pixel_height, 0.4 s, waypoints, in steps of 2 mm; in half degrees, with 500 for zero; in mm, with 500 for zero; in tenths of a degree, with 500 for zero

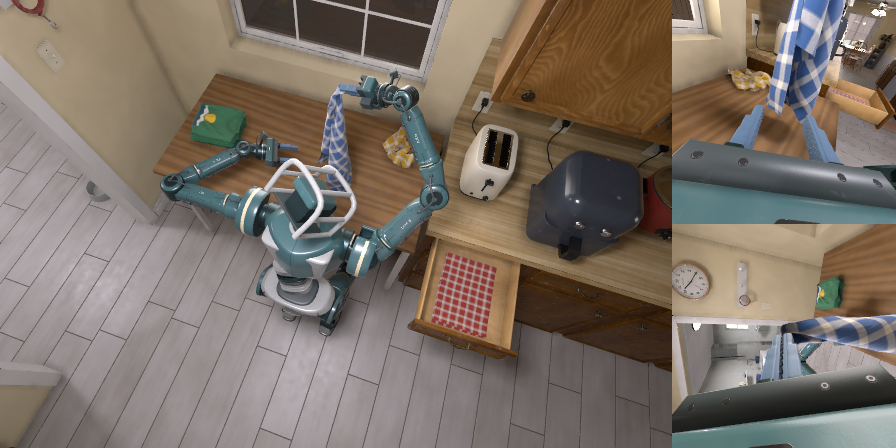R 44 846 860, -82 31 47, 44 88 19, 2. L -146 1245 896, 98 20 5, 5 2 -100, 53. Base. Camera 2278, 2 91 42, 100 -2 0

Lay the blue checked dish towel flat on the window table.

R344088716500500500499 L301168473498486500497 B500500500
